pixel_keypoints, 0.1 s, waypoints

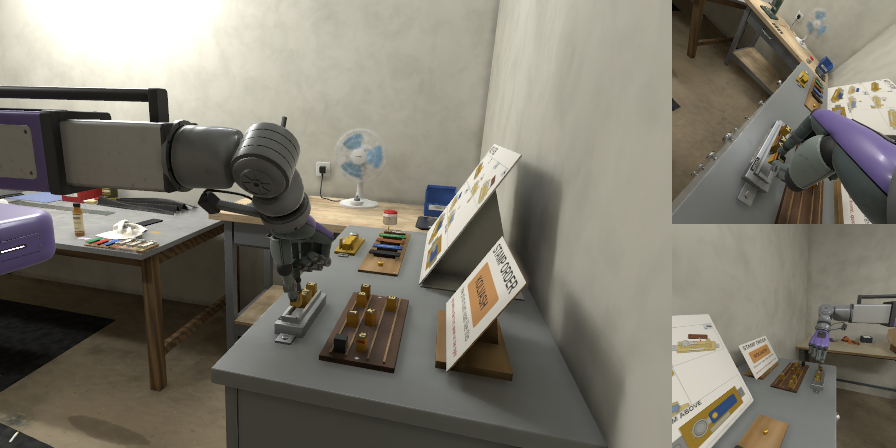R -60 98 625, 3 97 22, 25 -22 94, 0, tips 15 37 121, 17 59 122, 7 33 70, -8 28 65, -17 31 57. Base. Camera 1260, 4 -97 -24

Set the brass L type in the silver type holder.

R456484501457605497462596504t502510497i501490497m500500500r500500499l502499502 B499500500
